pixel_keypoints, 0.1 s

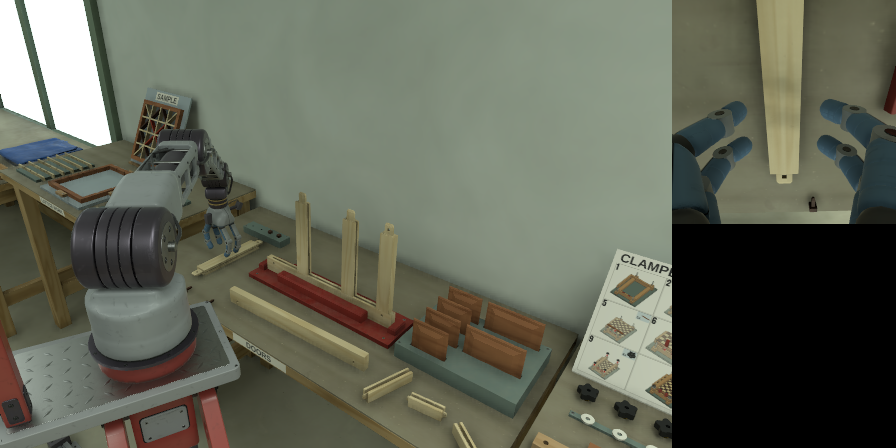R -370 74 1636, -1 89 46, 77 29 -56, 63, tips 19 -40 146, 18 40 146, -18 40 146, -18 -39 146. Base. Camera 872, 1 -89 -45

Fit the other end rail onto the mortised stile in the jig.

R384486503381530501395541505t500502500i500498500m500498500r500502500 B500500500
